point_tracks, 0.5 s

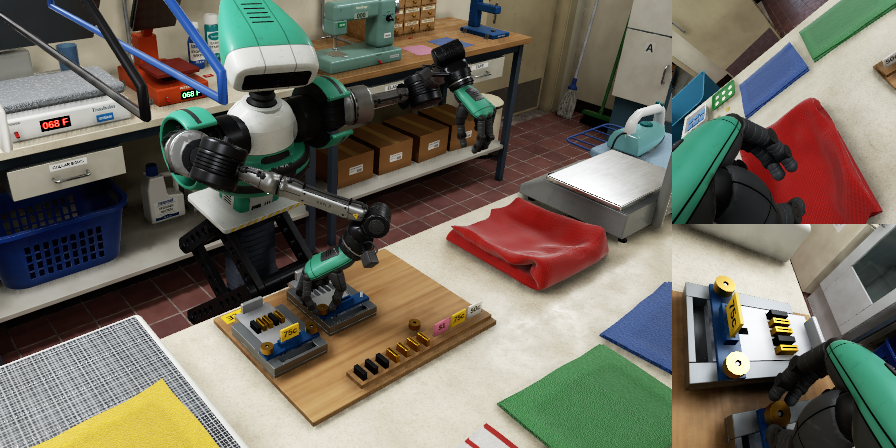R -29 167 1338, -2 87 49, -100 -2 -1, 21, tips 12 26 124, 24 60 125, 4 66 125, -10 43 56, -22 42 51. L 323 -190 1576, -1 87 49, -67 -37 64, 24, tips 15 -28 124, 24 -66 125, 7 -66 125, -10 -40 66, -22 -39 60. Base. Camera 870, 2 -87 -49
0: (321.7, 255.2, 1.280)
1: (331.2, 305.3, 1.338)
2: (310.8, 304.9, 1.338)
3: (0.012, 0.026, 0.124)
4: (0.024, 0.060, 0.125)
5: (0.004, 0.066, 0.125)
6: (-0.010, 0.043, 0.056)
7: (-0.022, 0.042, 0.051)
10: (475.4, 95.3, 1.517)
11: (462.4, 141.1, 1.590)
12: (477.0, 146.4, 1.562)
13: (0.015, -0.028, 0.124)
14: (0.024, -0.066, 0.125)
15: (0.007, -0.066, 0.125)
16: (-0.010, -0.040, 0.066)
17: (-0.022, -0.039, 0.060)
base: (0.000, 0.000, 0.000)

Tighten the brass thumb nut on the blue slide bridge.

0: (321.6, 251.7, 1.275)
1: (332.3, 301.1, 1.337)
2: (309.5, 303.0, 1.329)
3: (0.014, 0.026, 0.124)
4: (0.024, 0.066, 0.125)
5: (0.005, 0.068, 0.125)
6: (-0.010, 0.041, 0.061)
7: (-0.022, 0.040, 0.056)
10: (475.2, 95.2, 1.517)
11: (462.3, 141.0, 1.590)
12: (476.8, 146.2, 1.562)
13: (0.015, -0.027, 0.124)
14: (0.024, -0.067, 0.125)
17: (-0.021, -0.039, 0.060)
